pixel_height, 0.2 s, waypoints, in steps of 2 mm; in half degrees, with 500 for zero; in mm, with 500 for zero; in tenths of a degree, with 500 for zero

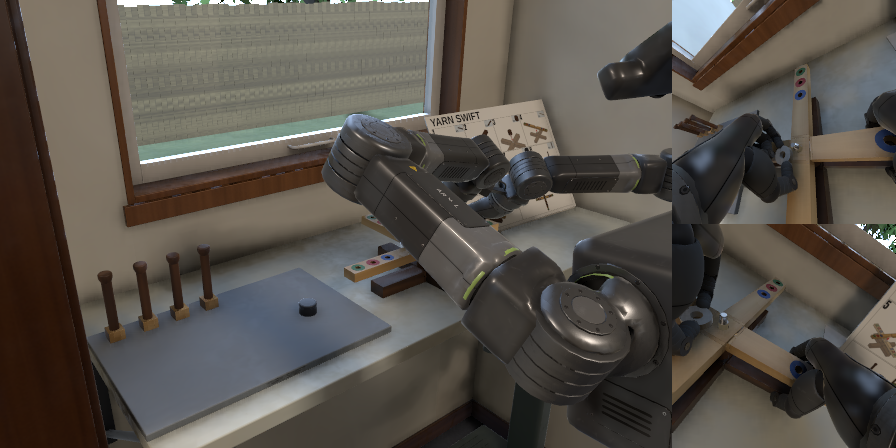R 263 507 1082, -14 98 -11, -61 0 79, 30, tips 15 23 124, 21 68 125, 5 68 125, -12 68 121, -27 65 109. L 163 458 995, 0 100 0, 88 0 -47, 11, tips 18 -28 106, 17 -65 108, 6 -44 68, -10 -40 61, -21 -39 55. Base. Camera 1406, 0 37 93, 100 1 0

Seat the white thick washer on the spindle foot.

R461253450500500500485t502534488i499482494m500491496r500495498l500500500 L420247476500500500489t499497499i500504499m500500497r500500499l500500499 B500500500
